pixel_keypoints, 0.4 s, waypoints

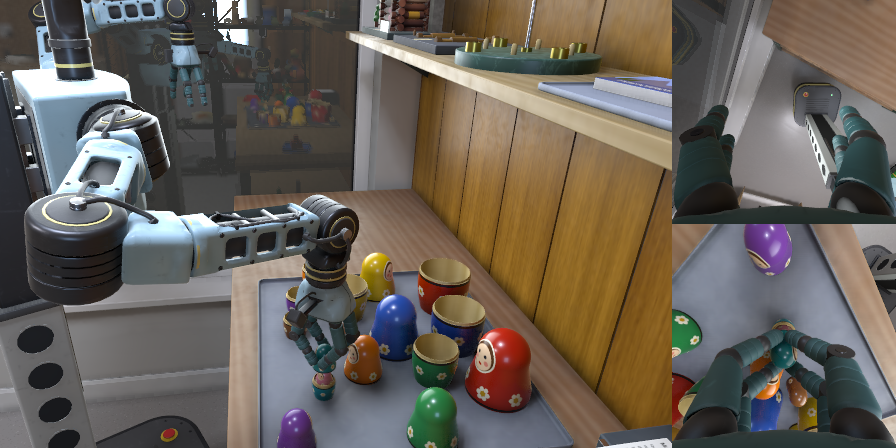R -18 200 772, -3 91 42, -88 -22 42, 1, tips 19 -8 130, 19 9 130, -19 8 130, -19 -9 130. L -395 -340 1331, -2 91 41, 58 35 -74, 112, tips 19 66 131, 19 -66 131, -19 -66 131, -19 66 131. Base. Camera 588, 2 -91 -41

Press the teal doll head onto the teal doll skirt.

R489613513492712513483706511t500504498i500494497m500494497r500507497 L348240500 B500500500
